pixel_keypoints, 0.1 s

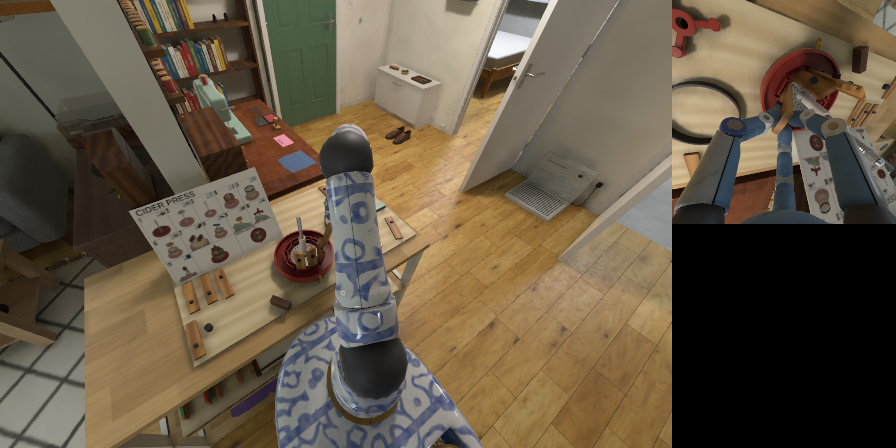R -10 -20 889, -27 78 57, -91 -1 -41, 10, tips 0 -13 148, 10 8 146, -11 7 147. Base. Camera 853, 0 -66 -75

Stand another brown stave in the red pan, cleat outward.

R506448503498491500493491505t500514493i497492497m505491496 B500500500
